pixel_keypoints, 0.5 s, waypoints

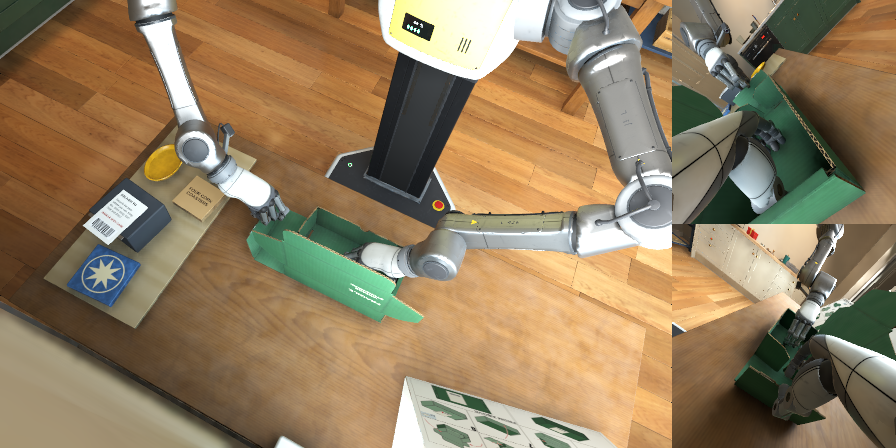R -161 -25 1033, 3 51 86, 90 37 -25, 3, tips 19 44 116, 17 79 123, 6 47 81, -11 44 72. L 78 117 1045, -16 56 81, 89 44 -13, 78, tips 11 -6 134, 23 -102 134, 7 -97 135, -11 -98 131. Base. Camera 989, 9 -46 -88

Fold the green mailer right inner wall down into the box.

R419438505423480506436488502t497483507i500500500m500500500r500500500 L545538511550590510516565510t500500500i501503501m500500500r500499500 B500500500
